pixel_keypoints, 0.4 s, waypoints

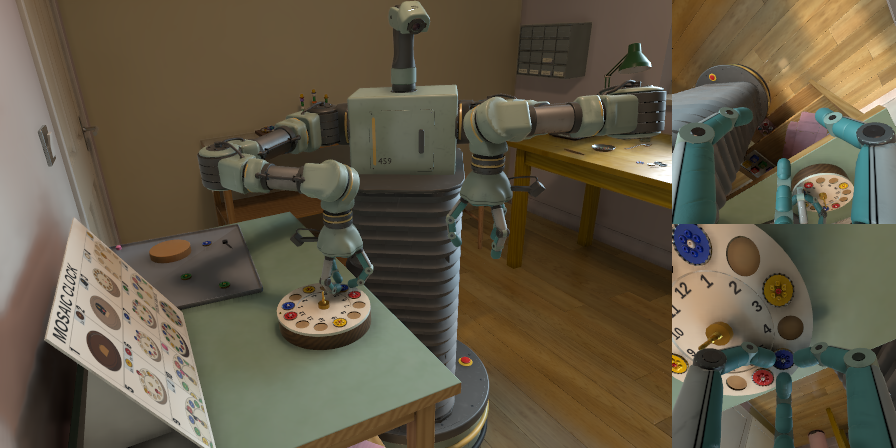R 15 136 1025, 7 92 39, 58 -36 73, 23, tips 0 -19 133, 17 10 132, -16 9 132. L 294 35 950, 6 92 39, 24 37 -90, 80, tips 0 48 147, 42 -24 147, -41 -24 146. Base. Camera 1368, -6 -92 -39

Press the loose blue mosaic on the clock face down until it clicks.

R502517500502597505509587495t500506497i492495496m508495496 L648440500659541497631510503t500500500i500500500m500501500 B500500500
